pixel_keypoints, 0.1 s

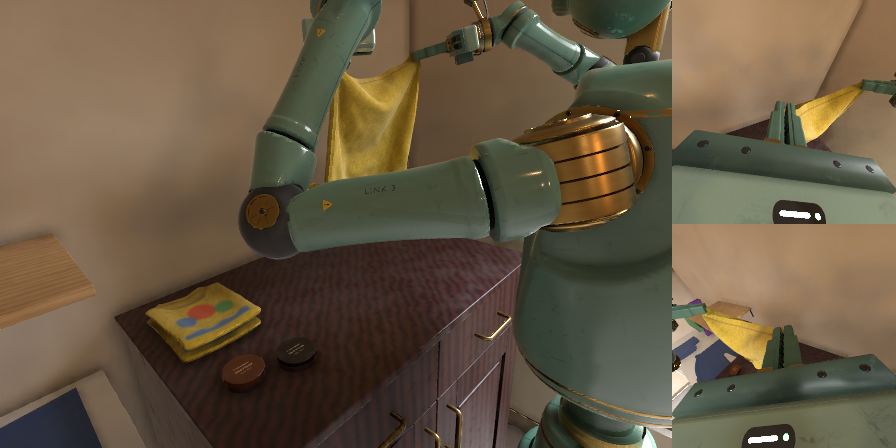R 187 -384 872, -95 21 22, 14 -35 93, 3. L -5 -309 702, -9 -14 99, 99 -9 7, 3. Base. Camera 487, -6 -94 -35

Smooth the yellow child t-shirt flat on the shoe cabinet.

R626243526574267522574267528 L494241536497270531483271530 B500500500
